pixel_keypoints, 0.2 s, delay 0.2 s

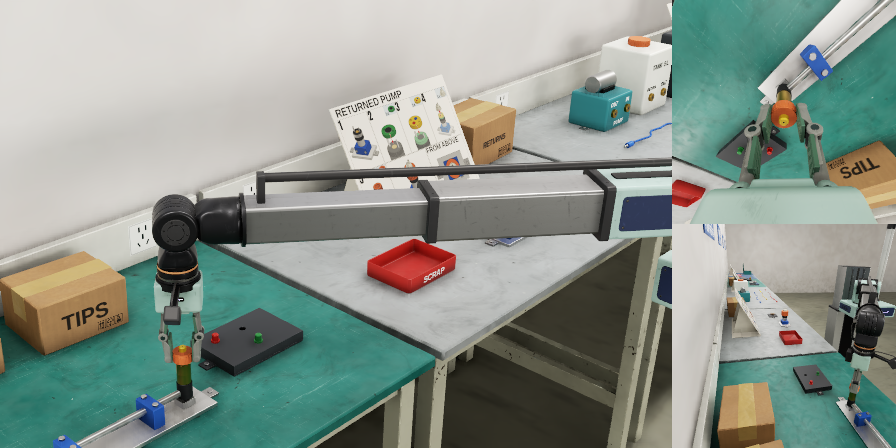R -248 205 1543, -2 91 42, -100 2 -8, 30. Base. Camera 949, 2 -91 -42

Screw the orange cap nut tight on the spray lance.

R343590500351690497341685504 B500500500
